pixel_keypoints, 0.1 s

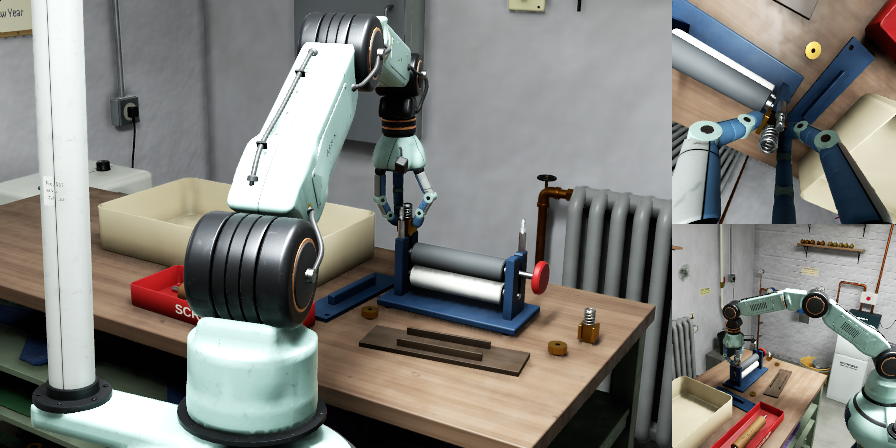R 112 -12 1648, 2 96 28, -86 -13 50, 15, tips 0 -34 146, 5 4 146, -6 3 146. Base. Camera 638, 0 -95 -30

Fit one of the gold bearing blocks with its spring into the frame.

R561393501572495500552491501t500518494i479488484m520488485 B500500500
